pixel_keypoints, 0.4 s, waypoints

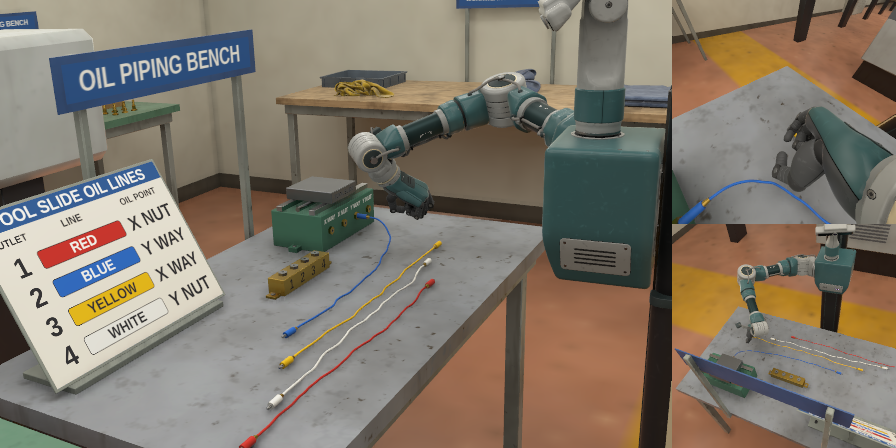R 171 -22 1832, -1 71 71, 100 5 -3, 8, tips 18 30 106, 18 64 107, 7 44 74, -10 40 66, -21 39 59. Base. Camera 619, -5 -95 -31

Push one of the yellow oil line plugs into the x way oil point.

R578454487585509487592511483t500500500i500499500m500500500r500500499l500500499 B500500500
